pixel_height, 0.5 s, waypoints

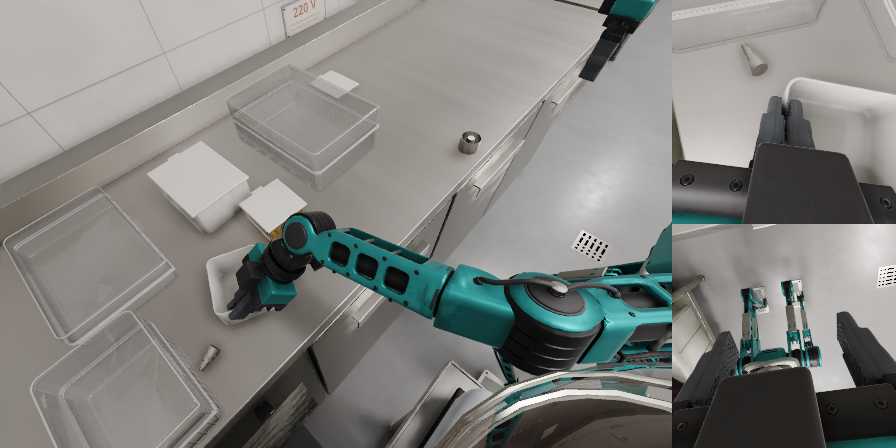R 496 351 620, 0 100 0, 69 0 72, 94. L -191 533 204, -66 71 -26, -37 1 93, 6. Camera 589, -4 81 58, 100 4 0

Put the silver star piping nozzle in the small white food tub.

R599061238 L237301057500511500494
